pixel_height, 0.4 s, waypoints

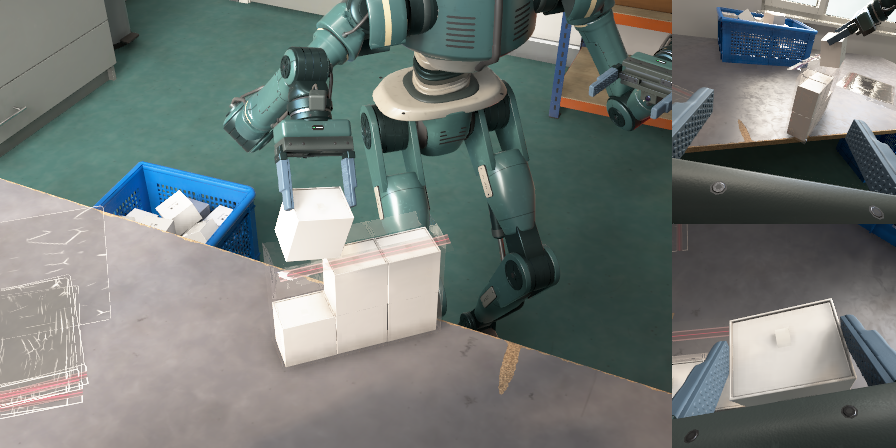R -47 794 1068, 9 69 -72, -92 -22 -33, 89. L 474 786 1328, -72 7 -69, -68 4 73, 110. Camera 1104, -2 62 79, 100 3 0

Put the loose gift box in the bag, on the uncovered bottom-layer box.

R317206293483500495498 L625099319
